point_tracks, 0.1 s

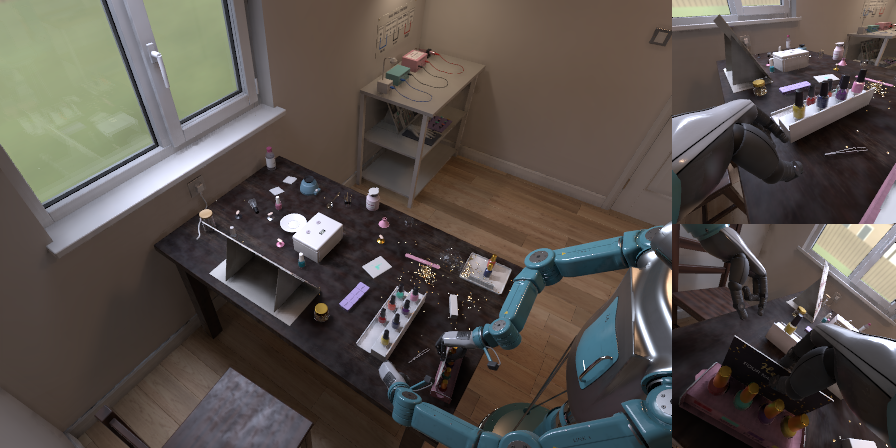R 346 423 1288, -19 75 63, -88 -42 24, 1, tips 16 35 124, 21 50 125, 6 52 125. L 197 462 1265, 41 27 87, 72 50 -49, 21, tips 15 -21 124, 15 -73 126, 7 -43 74. Base. Camera 2058, 0 -71 -71
0: (458.1, 334.1, 1.213)
1: (446.9, 357.8, 1.286)
2: (440.8, 354.6, 1.291)
3: (0.016, 0.035, 0.124)
4: (0.021, 0.050, 0.125)
5: (0.006, 0.052, 0.125)
10: (386.5, 373.1, 1.160)
11: (403.5, 375.6, 1.255)
12: (392.9, 366.7, 1.275)
13: (0.015, -0.021, 0.124)
14: (0.015, -0.073, 0.126)
15: (0.007, -0.043, 0.074)
base: (0.000, 0.000, 0.000)

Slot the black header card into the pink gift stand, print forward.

0: (458.1, 334.3, 1.213)
1: (450.0, 359.5, 1.284)
2: (437.7, 353.0, 1.294)
3: (0.016, 0.023, 0.124)
4: (0.022, 0.068, 0.123)
5: (0.005, 0.065, 0.125)
10: (386.5, 373.1, 1.160)
11: (403.5, 375.6, 1.255)
12: (392.9, 366.6, 1.275)
14: (0.015, -0.072, 0.126)
15: (0.007, -0.043, 0.073)
